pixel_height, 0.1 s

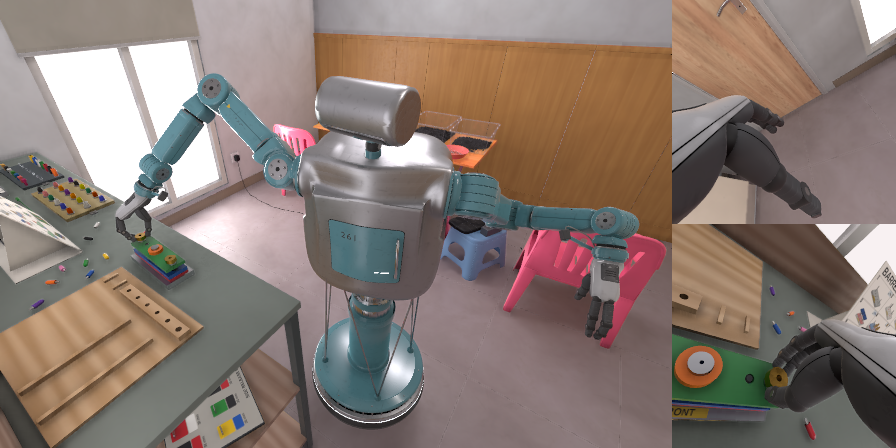R -616 591 834, 0 100 1, -90 1 -43, 24, tips 14 27 124, 24 65 126, 6 66 125. L 585 627 538, 0 100 0, 31 0 95, 96, tips 15 12 123, 21 -106 124, 4 -106 125. Base. Camera 676, -1 56 83, 100 1 0

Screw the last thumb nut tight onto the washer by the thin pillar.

R138234086500508500484t503518495i498491498m500493498 L584312050 B500500500
